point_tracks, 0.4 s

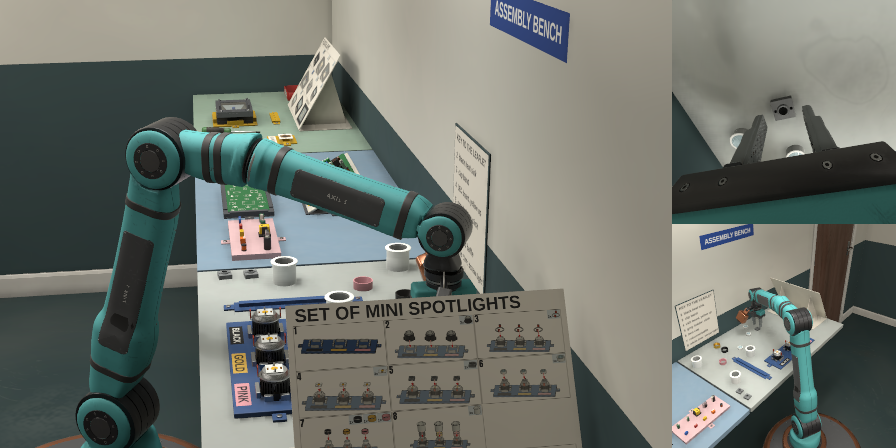R 192 222 1847, 0 95 32, -99 4 -12, 46. Base. Camera 858, -1 -95 -33
0: (442.5, 283.8, 1.808)
1: (458.2, 343.7, 1.851)
2: (422.8, 345.8, 1.843)
base: (0.000, 0.000, 0.000)

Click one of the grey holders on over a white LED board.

0: (442.3, 287.8, 1.811)
1: (458.4, 347.4, 1.854)
2: (423.1, 349.7, 1.847)
